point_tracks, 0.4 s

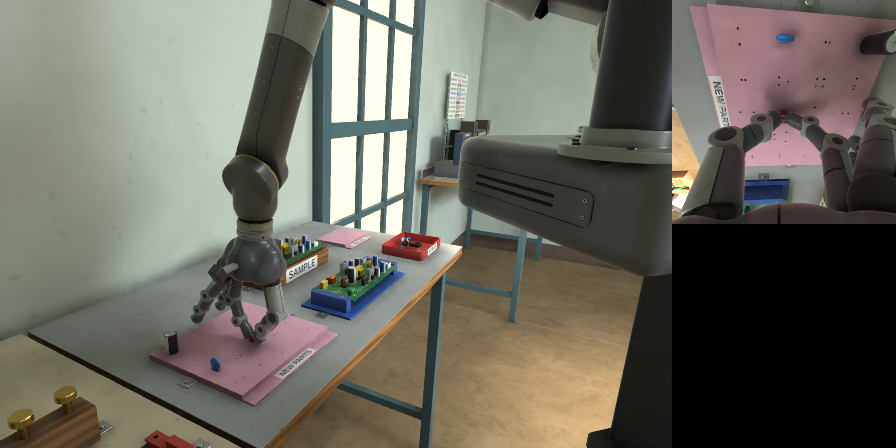R -148 186 782, -7 95 29, -86 -21 47, 4, tips 0 -15 176, 30 107 170, 0 13 178, -30 108 170. Base. Camera 419, 1 -96 -26
0: (253.3, 264.8, 0.747)
1: (257.4, 329.1, 0.777)
2: (247.0, 324.8, 0.788)
3: (0.000, -0.015, 0.176)
4: (0.030, 0.107, 0.170)
5: (0.000, 0.013, 0.178)
6: (-0.030, 0.108, 0.170)
base: (0.000, 0.000, 0.000)

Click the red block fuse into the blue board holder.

0: (253.1, 260.8, 0.746)
1: (256.4, 325.0, 0.776)
2: (247.7, 321.5, 0.785)
3: (0.000, -0.009, 0.174)
4: (0.030, 0.108, 0.170)
5: (0.000, 0.005, 0.175)
6: (-0.030, 0.107, 0.170)
